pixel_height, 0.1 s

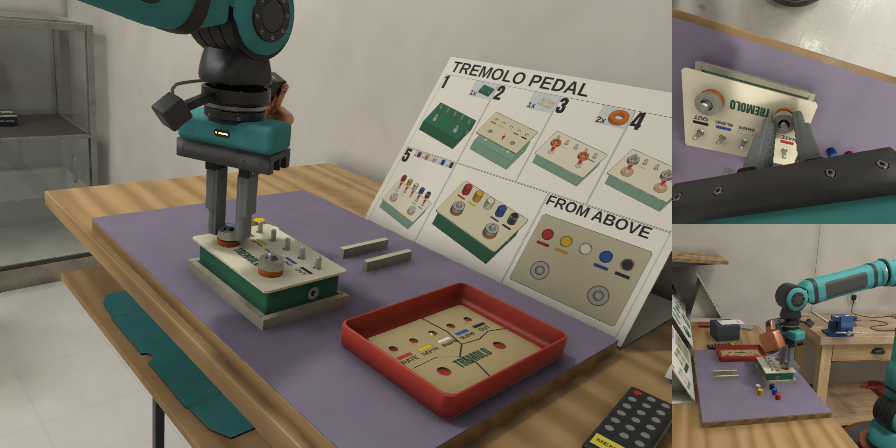R -93 233 603, 0 100 0, -93 0 37, 22. Camera 312, 4 34 94, 99 -11 0

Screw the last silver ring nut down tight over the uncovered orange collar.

R229224080500569500478
